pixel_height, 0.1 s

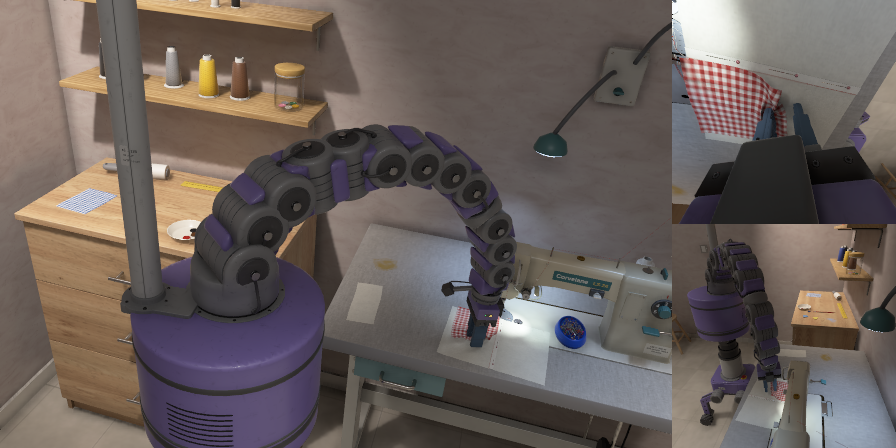R 401 940 1133, 0 100 2, 4 2 -100, 27. Base. Camera 953, 3 49 87, 100 -6 0

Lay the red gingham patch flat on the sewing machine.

R473336012501500500502 B500500500
